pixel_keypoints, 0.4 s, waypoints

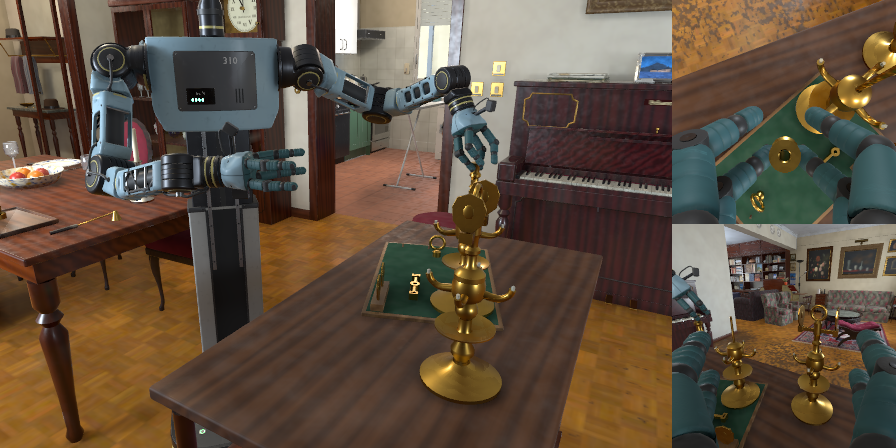R -78 -104 899, 100 -4 -7, -5 32 -95, 112, tips 19 -66 131, 19 66 131, -19 66 131, -19 -66 131. L 354 -149 1173, 29 95 -11, -81 19 -55, 32, tips 19 24 131, 19 -24 131, -19 -13 131, -19 15 131. Base. Camera 570, 0 -95 -32

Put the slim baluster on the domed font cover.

R395420500t500500500i500500500m500500500r500500500 L631294392633371386656369382t500500500i500500500m500510496r500489496
